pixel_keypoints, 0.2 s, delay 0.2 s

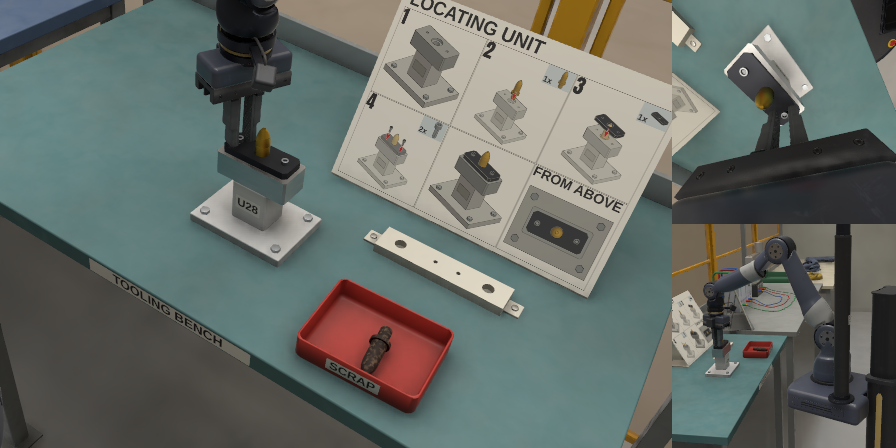R -125 -119 987, -14 73 67, -80 31 -51, 15. Base. Camera 723, 13 -73 -67

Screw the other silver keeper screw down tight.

R409243500405351504404375496 B500500500
